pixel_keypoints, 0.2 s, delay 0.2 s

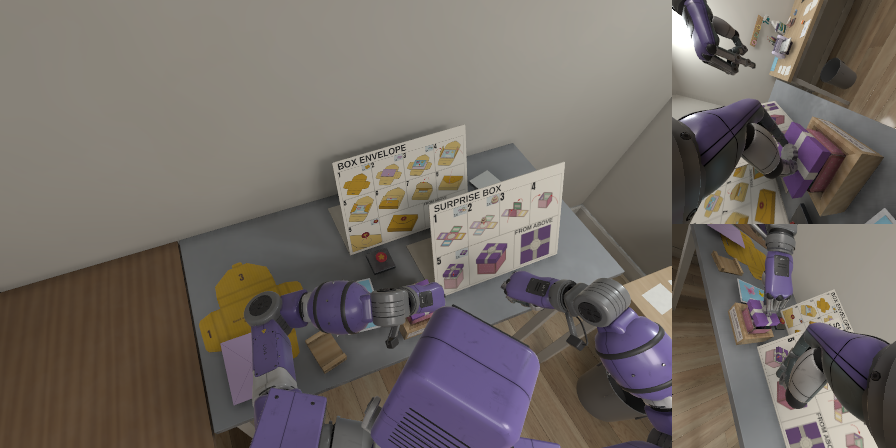R 415 175 940, 16 34 93, -85 -42 30, 0, tips 21 44 80, 18 48 125, 6 43 75, -10 40 66. L 220 188 1023, 4 7 100, -99 11 3, 16, tips 16 -22 125, 15 -62 126, 6 -44 65, -10 -42 58. Base. Camera 1080, 0 -56 -83

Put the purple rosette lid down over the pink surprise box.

R690596500t501501501i499500500m500500500r500500500 L595619506581610505589609505t501492499i501508498m500500500r500500500
